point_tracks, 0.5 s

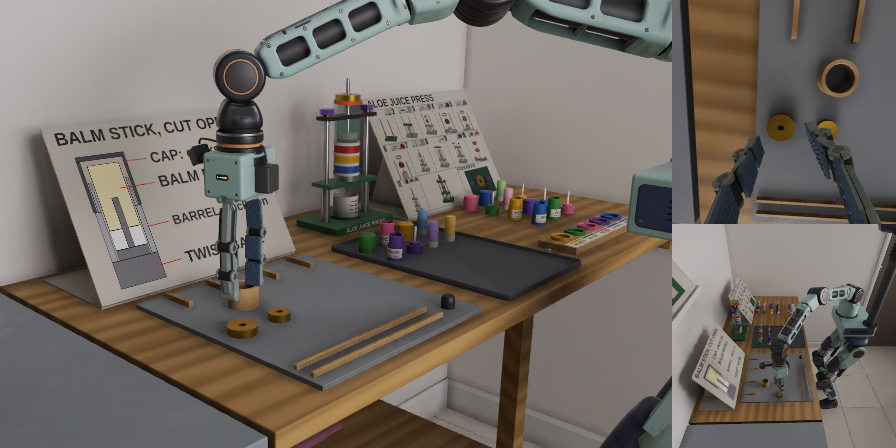R -132 75 1071, -2 97 26, 38 -23 89, 56. Base. Camera 441, 1 -97 -26
0: (239.8, 193.4, 1.040)
1: (227.4, 284.9, 1.037)
2: (254.2, 269.0, 1.105)
base: (0.000, 0.000, 0.000)

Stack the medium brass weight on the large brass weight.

0: (240.0, 193.2, 1.040)
1: (227.5, 284.8, 1.037)
2: (254.3, 268.9, 1.105)
base: (0.000, 0.008, 0.000)
